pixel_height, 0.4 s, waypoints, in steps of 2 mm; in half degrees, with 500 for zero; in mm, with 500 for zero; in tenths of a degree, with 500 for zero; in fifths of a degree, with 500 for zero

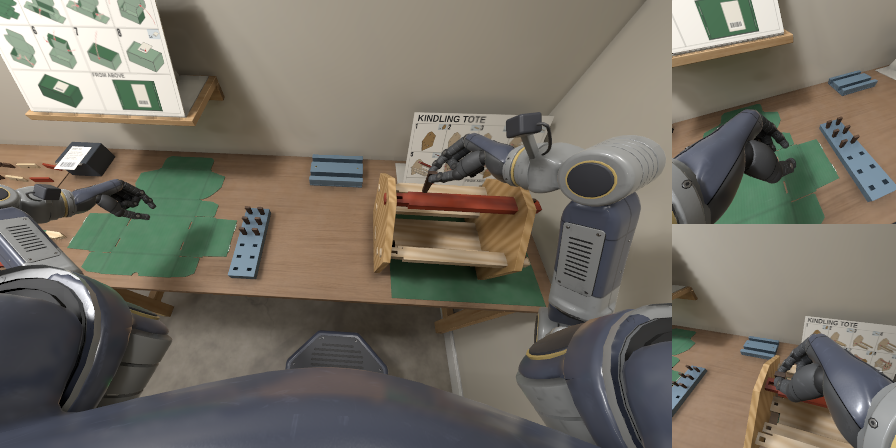R 195 370 325, -58 81 9, 15 -1 99, 0, tips 15 39 124, 16 57 125, 7 45 63, -10 43 56, -22 41 51. L -489 532 346, 50 87 -3, -6 0 -100, 9, tips 15 -30 125, 15 -63 126, 6 -44 75, -10 -40 66, -22 -39 60. Base. Head 4 60. Camera 1604, 0 87 50, 100 0 0

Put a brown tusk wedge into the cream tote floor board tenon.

R514178621496514496500t502510497i502491497m500500500r500499500l501499501 L146209536t500500500i500500500m500500500r500500500l500500500 B500500500 E499500
